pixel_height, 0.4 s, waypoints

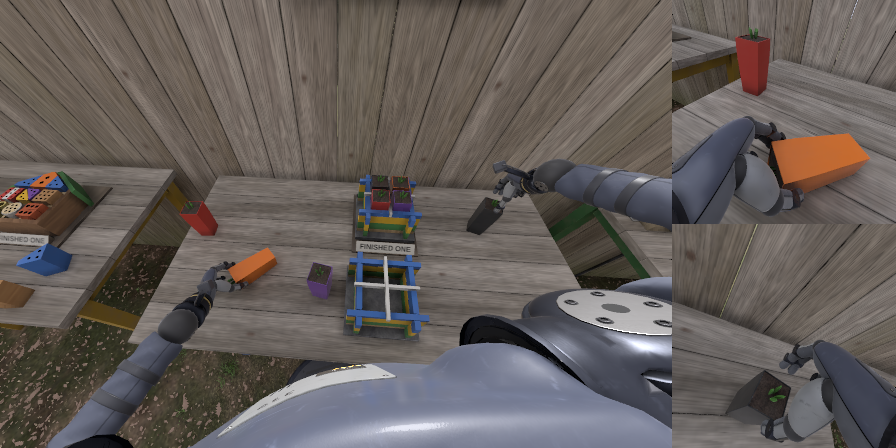R 521 540 478, 0 100 0, 43 0 90, 70, tips 15 5 125, 24 89 126, 7 89 125, -10 40 66, -21 39 60. L -303 666 273, 52 73 43, 64 0 -77, 51, tips 15 -14 125, 23 -80 125, 6 -79 125, -10 -40 61, -21 -39 55. Base. Camera 701, 0 82 58, 100 0 0

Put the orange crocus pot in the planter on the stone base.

R498199160500500500499t500500500i500500500m500500500r500500500l500500500 L233270073498501501486t501482498i500509499m500509498r500500497l500499497 B500500500
